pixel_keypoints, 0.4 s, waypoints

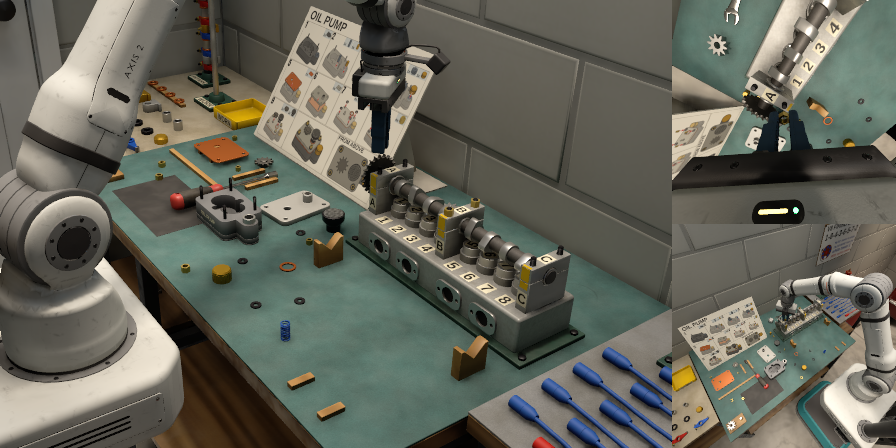R 70 -129 1313, -2 87 48, -31 46 -83, 12. Base. Camera 709, 1 -88 -48

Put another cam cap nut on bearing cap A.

R546278503545381501541391505 B500500500
